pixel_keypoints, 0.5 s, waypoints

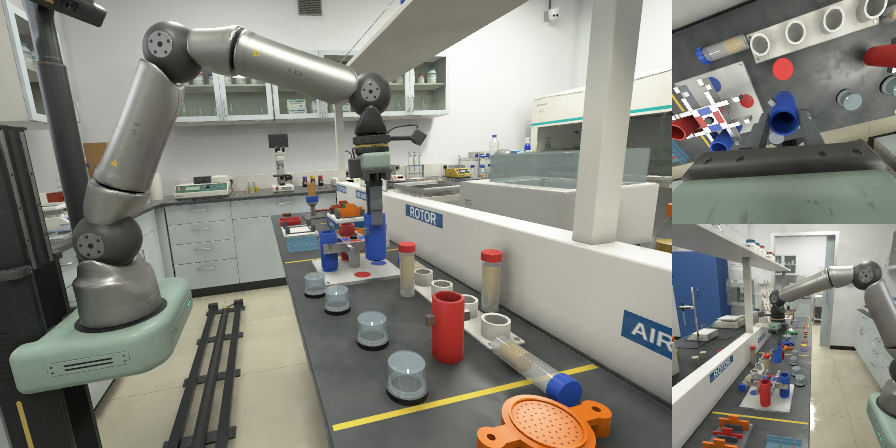R 75 -15 643, 6 98 20, 4 19 -98, 41. Camera 283, -5 -98 -20

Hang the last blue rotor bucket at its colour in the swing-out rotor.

R537374642531456621548457656
